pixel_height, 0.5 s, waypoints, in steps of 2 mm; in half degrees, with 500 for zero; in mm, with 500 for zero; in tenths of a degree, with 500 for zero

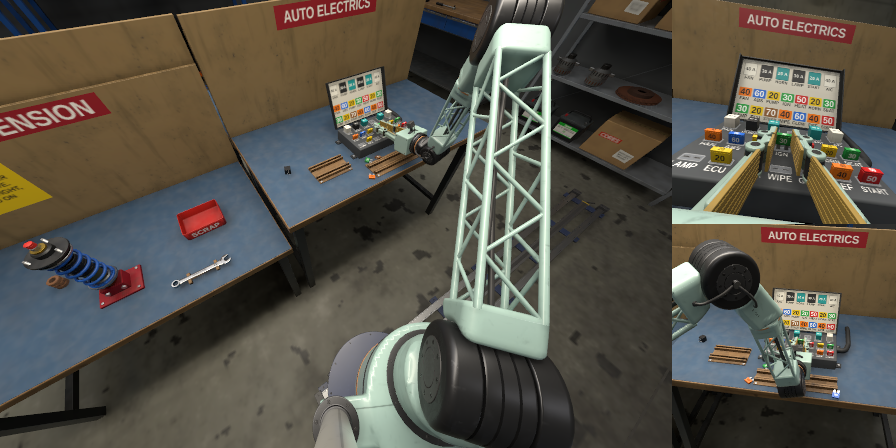R 224 646 1047, -54 18 82, 84 -1 55, 28. Base. Camera 1585, 0 82 57, 100 0 0

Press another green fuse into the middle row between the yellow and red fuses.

R379126466500500501490 B500500500
